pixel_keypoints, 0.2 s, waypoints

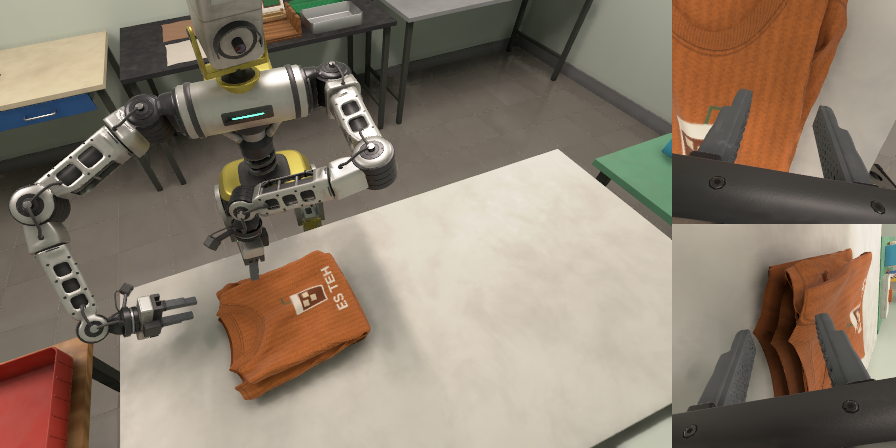R -379 220 922, 78 -6 62, 37 -76 -54, 49. L -214 109 901, -9 74 67, -40 -64 65, 50. Base. Camera 912, -4 -63 -78

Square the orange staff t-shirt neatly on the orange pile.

R303641503353636503357612502 L406516515407552512414582512 B500500500
